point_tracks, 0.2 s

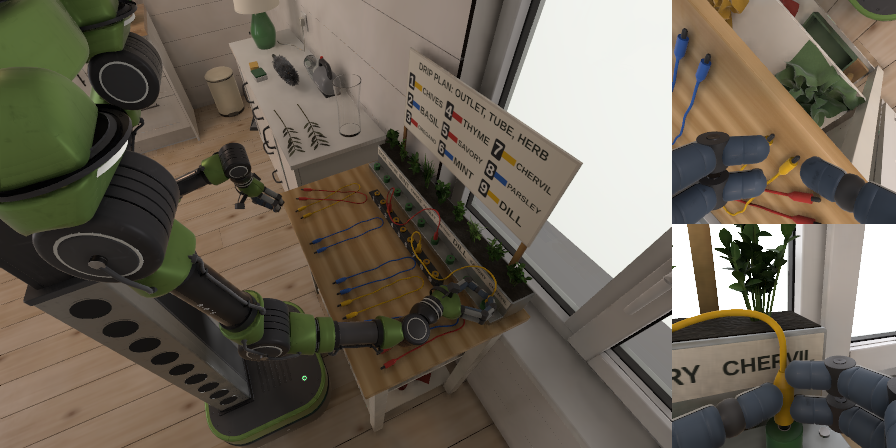R 396 189 820, 100 -7 -1, 4 70 -71, 2, tips 0 -9 126, 12 9 131, -12 10 130. L -199 -51 1063, 56 55 62, -72 -4 70, 18, tips 0 18 129, 12 -17 131, -12 -17 131. Base. Camera 1608, -9 -64 -77
0: (443.6, 300.8, 0.822)
1: (489.3, 293.7, 0.828)
2: (492.6, 301.2, 0.812)
3: (0.000, -0.009, 0.126)
4: (0.012, 0.009, 0.131)
5: (-0.012, 0.010, 0.130)
10: (248.1, 184.9, 0.989)
11: (271.4, 207.5, 1.077)
12: (278.2, 207.6, 1.050)
13: (0.000, 0.018, 0.129)
14: (0.012, -0.017, 0.131)
15: (-0.012, -0.017, 0.131)
base: (0.000, 0.000, 0.000)

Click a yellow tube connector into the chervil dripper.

0: (442.7, 301.4, 0.826)
1: (488.2, 294.7, 0.831)
2: (491.2, 301.5, 0.817)
3: (0.000, 0.004, 0.117)
4: (0.012, -0.003, 0.122)
5: (-0.012, -0.004, 0.122)
10: (248.1, 184.9, 0.990)
11: (271.3, 207.5, 1.077)
12: (278.2, 207.6, 1.050)
13: (0.000, 0.018, 0.130)
15: (-0.012, -0.018, 0.131)
